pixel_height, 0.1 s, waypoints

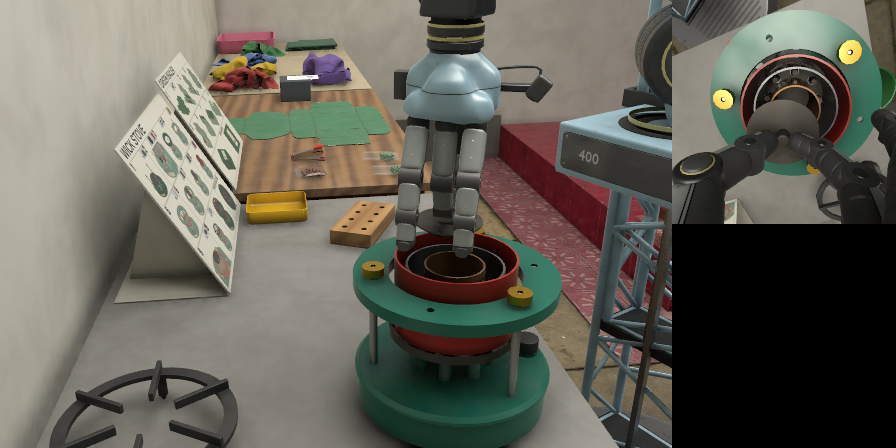R 124 280 716, 0 100 2, -31 2 -95, 8, tips 0 -18 175, 30 94 176, 0 13 177, -30 95 177. Base. Camera 540, -1 39 92, 100 3 0

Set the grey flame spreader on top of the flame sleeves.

R454222240499500499492t500514494i500501499m500478490r500500500 B500500500
